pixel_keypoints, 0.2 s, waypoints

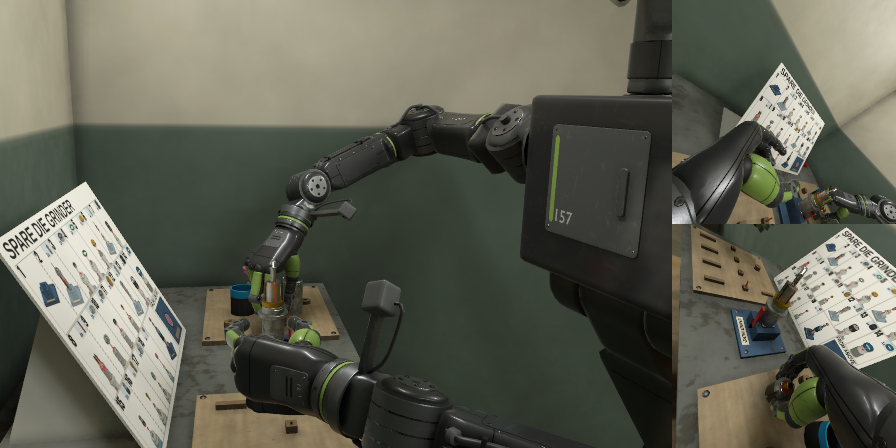R -100 147 1094, -1 98 21, -58 16 -80, 26, tips 15 26 124, 24 66 125, 6 68 125, -10 42 56, -22 42 51. L -73 112 694, -15 -21 97, 99 -1 15, 25, tips 15 -19 124, 15 -74 125, 7 -43 74, -10 -40 66, -21 -39 59. Base. Camera 415, 2 -98 -20

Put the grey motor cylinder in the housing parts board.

R441527501447624495435631506t501514497i499493499m500494498r500500500l500500500 L439721500451649500414651501t500501500i500499500m500500500r500500500l500500500 B500500500
